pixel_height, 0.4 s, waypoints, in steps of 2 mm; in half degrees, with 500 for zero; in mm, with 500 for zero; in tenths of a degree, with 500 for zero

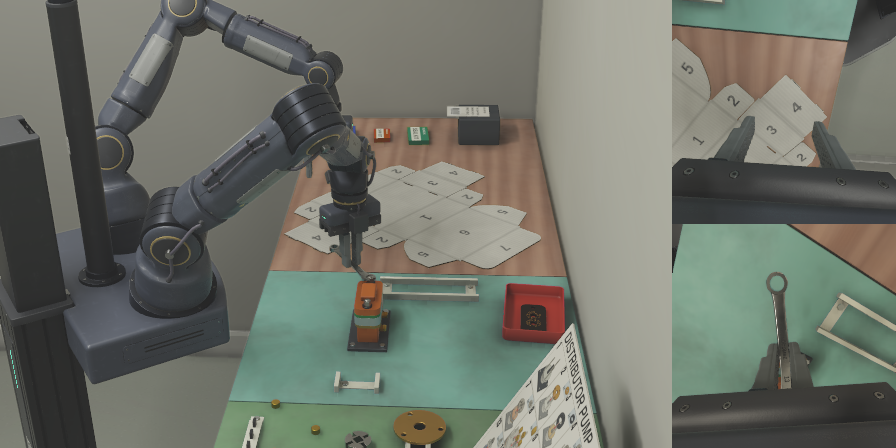R 2 949 1736, 0 100 0, 89 0 46, 11. L -44 868 1982, 0 100 0, -100 0 10, 65. Base. Camera 1911, -1 45 89, 100 3 0

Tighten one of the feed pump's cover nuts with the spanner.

R363256481500542500489 L326170521 B500500500
